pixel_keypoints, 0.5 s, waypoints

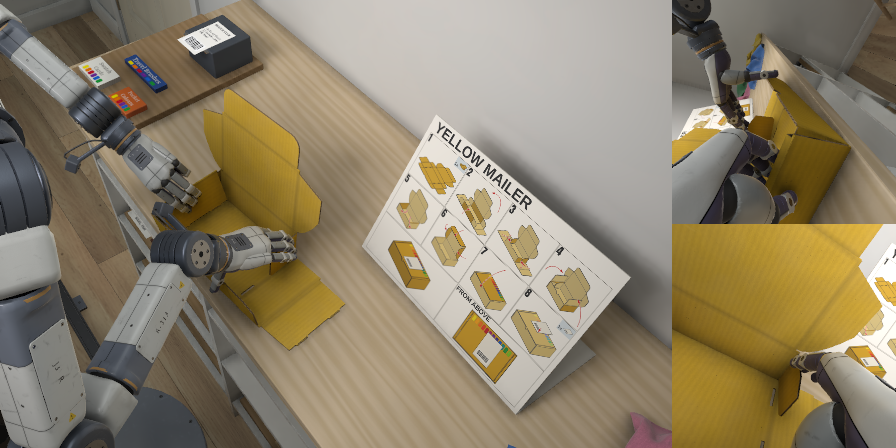R -155 72 1223, 1 49 87, 79 -54 30, 96, tips 13 -29 115, 23 121 117, 4 128 120, -14 122 116, -32 112 97. L -303 -55 1337, 49 42 76, -53 -55 65, 16, tips 15 -45 123, 24 -78 128, 4 -74 128, -13 -74 121, -18 -32 72. Base. Camera 1907, 0 -64 -77

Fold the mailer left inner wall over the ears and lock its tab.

R403516504387590505439536503t499502501i500500500m501497501r500500500l500501500 L303412500345453497349461504t500495499i500504500m500500500r500500500l500500500 B500500500
